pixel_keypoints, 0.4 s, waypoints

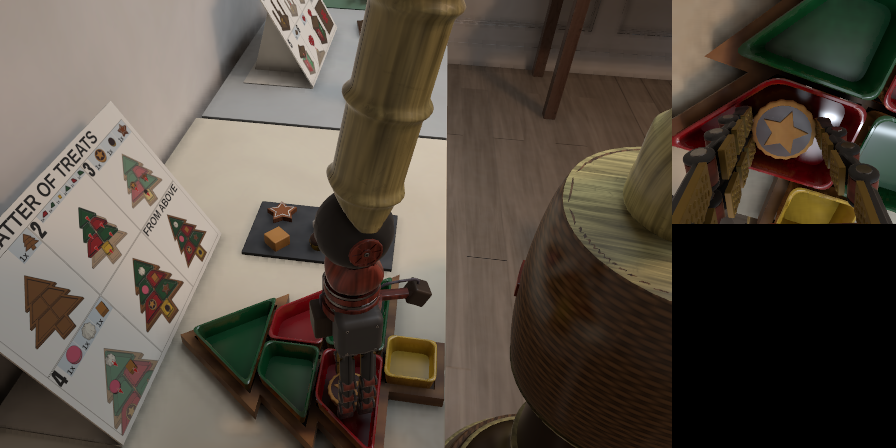R 17 214 756, 0 76 65, -23 -64 73, 53. Camera 1481, 1 -76 -65

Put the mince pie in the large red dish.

R514651501520779493504696508
